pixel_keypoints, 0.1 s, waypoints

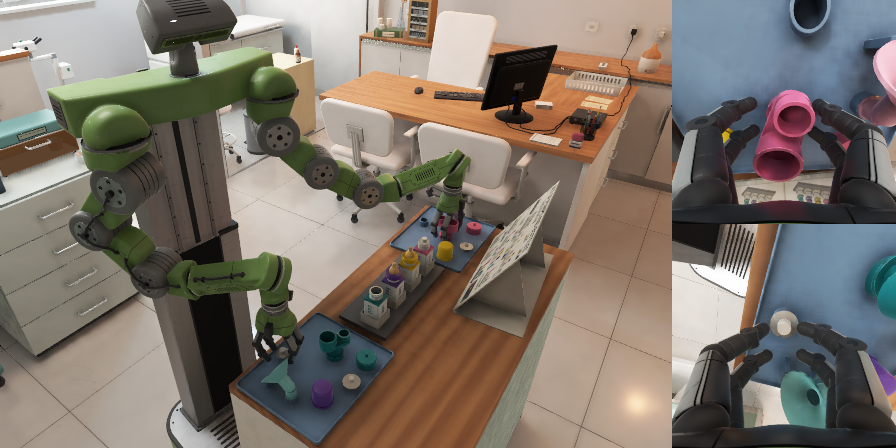R -138 316 1180, 0 84 54, 96 14 -23, 29, tips 18 -23 147, 18 22 146, -18 22 147, -18 -22 146. L 376 24 1643, 1 84 54, 67 -41 62, 60, tips 18 38 146, 18 -38 147, -18 -38 147, -18 37 146. Base. Camera 952, -1 -84 -55

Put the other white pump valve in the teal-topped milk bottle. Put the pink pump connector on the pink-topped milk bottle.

R440637500432687501453695499t500500500i500501500m500500500r500500500 L613467504615505506601521502t500500500i500499500m500500500r500500500 B501500500
